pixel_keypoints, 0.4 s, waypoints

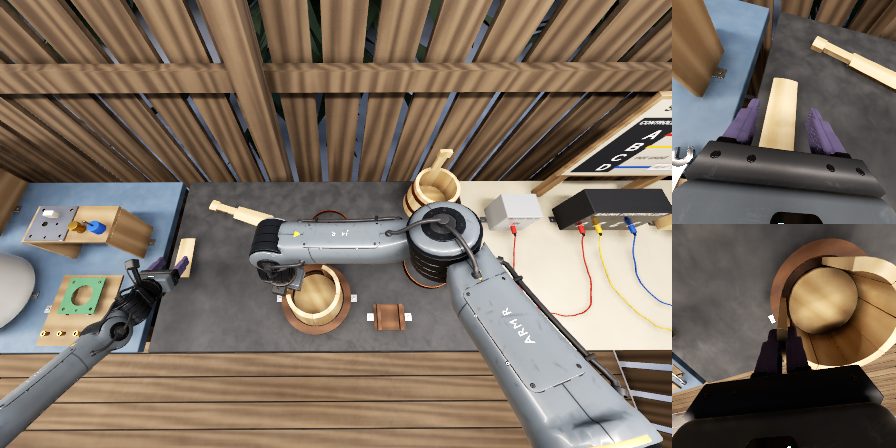R -133 164 736, -7 39 92, 97 24 -3, 13. L -529 123 863, -3 -46 89, 100 -3 2, 66. Base. Head 0 66. Camera 1708, 0 -41 -91

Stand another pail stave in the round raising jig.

R448576514449589511456592512 L324587547357552542331553542 B500500500
